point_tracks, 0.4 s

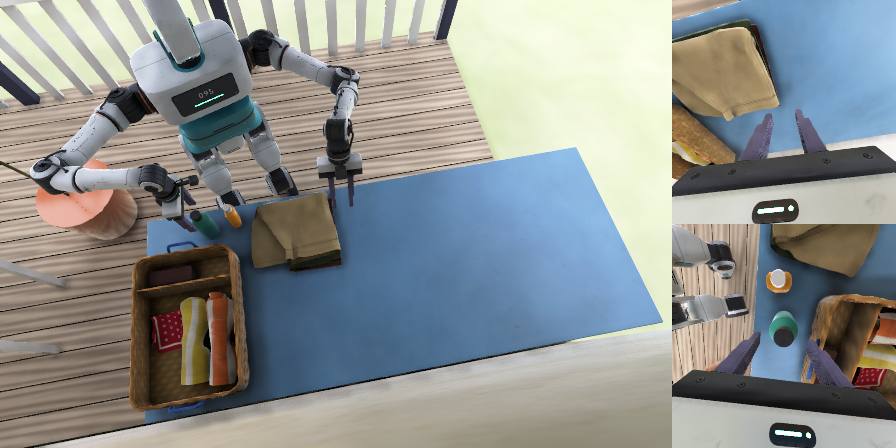R -480 -28 1237, 4 37 93, 18 91 -37, 87. L 21 -69 1190, 7 73 68, 99 -11 1, 42. Base. Camera 1296, -3 -37 -93
0: (175.1, 199.3, 1.125)
1: (190.3, 200.4, 1.257)
2: (191.3, 229.4, 1.217)
10: (339.1, 170.6, 1.108)
11: (351.2, 200.4, 1.191)
12: (332.0, 202.6, 1.190)
base: (0.000, 0.000, 0.000)

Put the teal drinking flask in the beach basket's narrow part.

0: (181.1, 200.9, 1.145)
1: (195.1, 202.0, 1.276)
2: (196.4, 230.5, 1.236)
10: (339.2, 170.7, 1.109)
11: (351.2, 200.5, 1.191)
12: (332.0, 202.6, 1.190)
